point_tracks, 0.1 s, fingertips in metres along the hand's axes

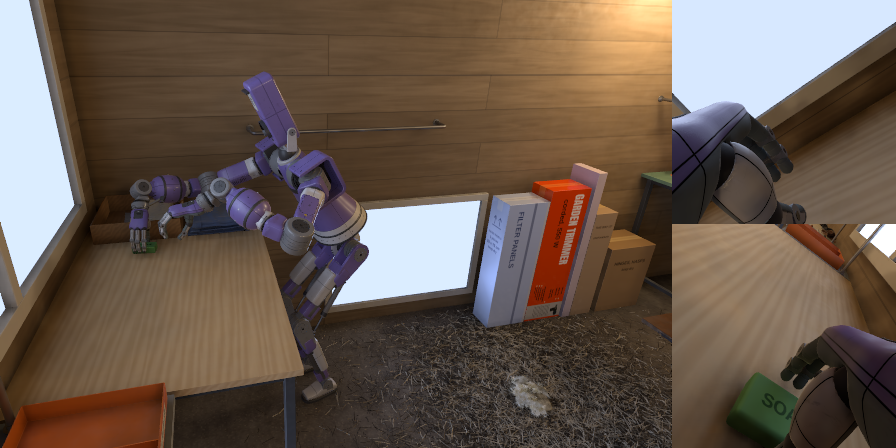R -747 81 1782, -1 94 34, 16 34 -93, 76, tips 15 1 124, 21 92 126, 4 92 125, -13 93 122. L -533 34 1491, -37 89 25, 86 23 45, 31, tips 15 -24 124, 21 -70 125, 4 -70 125, -13 -70 121. Base. Camera 837, 2 -92 -40
0: (140.2, 214.7, 1.741)
1: (147.0, 239.2, 1.826)
2: (141.5, 248.4, 1.737)
3 thumb: (0.015, 0.001, 0.124)
4 index: (0.021, 0.092, 0.126)
5 middle: (0.004, 0.092, 0.125)
6 ring: (-0.013, 0.093, 0.122)
10: (182.9, 200.3, 1.461)
11: (180.2, 235.1, 1.503)
12: (164.2, 231.6, 1.480)
13 thumb: (0.015, -0.024, 0.124)
14 index: (0.021, -0.070, 0.125)
15 middle: (0.004, -0.070, 0.125)
16 ring: (-0.013, -0.070, 0.121)
base: (0.000, 0.000, 0.000)

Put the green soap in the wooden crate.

0: (140.5, 216.2, 1.744)
1: (147.2, 240.6, 1.829)
2: (141.7, 249.9, 1.741)
3 thumb: (0.015, 0.002, 0.124)
6 ring: (-0.012, 0.093, 0.122)
10: (182.9, 200.2, 1.461)
11: (180.3, 235.1, 1.503)
12: (164.2, 231.6, 1.480)
13 thumb: (0.015, -0.023, 0.124)
15 middle: (0.004, -0.071, 0.125)
